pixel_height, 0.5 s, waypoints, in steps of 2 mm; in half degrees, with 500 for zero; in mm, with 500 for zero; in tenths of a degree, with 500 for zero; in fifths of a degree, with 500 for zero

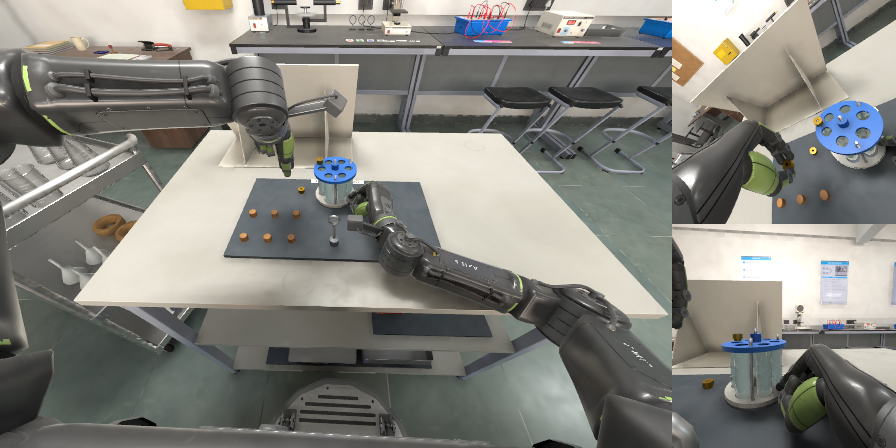R 42 399 451, -52 57 64, 35 -54 77, 0, tips 21 44 81, 17 51 125, 6 43 74, -10 41 66, -22 39 60. L -105 293 429, -2 100 9, 21 9 -97, 9, tips 15 -35 124, 24 -58 125, 6 -60 125, -10 -42 57, -22 -42 51. Base. Head 2 48. Camera 1275, 0 74 67, 100 0 0

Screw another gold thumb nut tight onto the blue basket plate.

R351198435498500500501t500500500i499504500m500500500r500499501l500500501 L321161496499429500491t502488496i499506498m500507497r500500500l500500500 B500500500
